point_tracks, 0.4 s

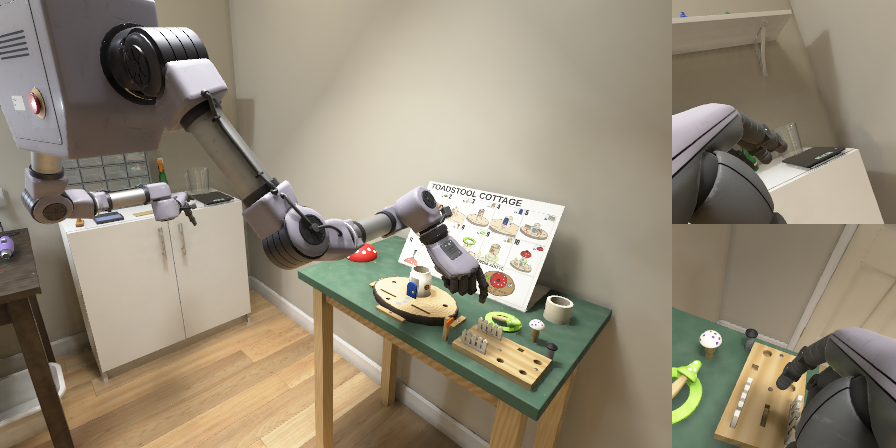R 290 153 817, 20 86 47, 55 30 -78, 48, tips 15 3 124, 24 90 126, 5 44 74, -11 40 66, -27 38 59. L -577 -54 1439, 12 44 89, 33 83 -45, 96, tips 15 12 123, 26 -105 124, 5 -106 125, -16 -106 122, -40 -102 103. Base. Camera 528, 1 -95 -33
0: (460.2, 246.5, 0.761)
1: (450.1, 283.9, 0.844)
2: (474.9, 297.2, 0.791)
3: (0.015, 0.003, 0.124)
4: (0.024, 0.090, 0.126)
5: (0.005, 0.044, 0.074)
6: (-0.011, 0.040, 0.066)
7: (-0.027, 0.038, 0.059)
10: (175.7, 194.5, 1.332)
11: (193.3, 221.6, 1.413)
12: (189.0, 198.1, 1.465)
13: (0.015, 0.012, 0.123)
14: (0.026, -0.105, 0.124)
15: (0.005, -0.106, 0.125)
16: (-0.016, -0.106, 0.122)
17: (-0.040, -0.102, 0.103)
base: (0.000, 0.000, 0.000)

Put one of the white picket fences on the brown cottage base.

0: (483.9, 260.0, 0.720)
1: (470.7, 298.0, 0.803)
2: (498.4, 312.9, 0.750)
3: (0.015, 0.004, 0.124)
4: (0.024, 0.089, 0.126)
5: (0.005, 0.043, 0.073)
6: (-0.012, 0.040, 0.065)
10: (175.8, 194.5, 1.332)
11: (193.2, 221.6, 1.413)
12: (188.9, 198.1, 1.465)
